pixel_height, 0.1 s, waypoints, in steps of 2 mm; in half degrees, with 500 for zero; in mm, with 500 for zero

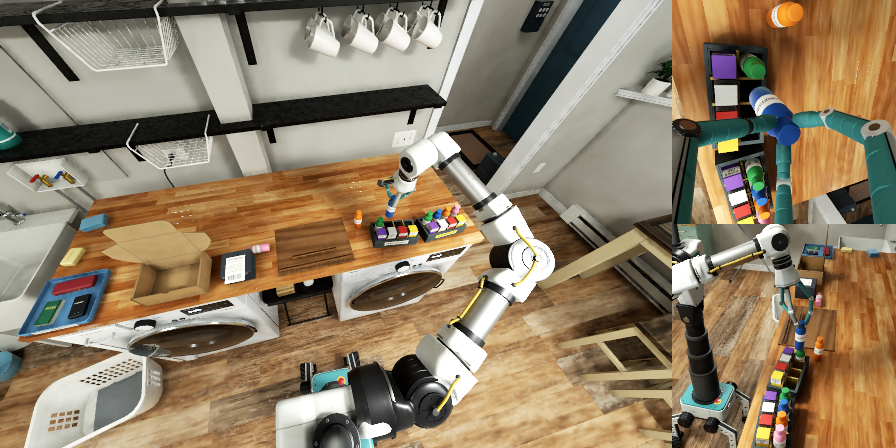R 228 661 612, 3 94 35, 33 -34 88, 19, tips 0 -14 198, 14 7 199, -14 8 199. Camera 1935, 0 80 59, 100 1 0

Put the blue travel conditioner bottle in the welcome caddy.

R396199633499501499486t500511496i479492492m521491492
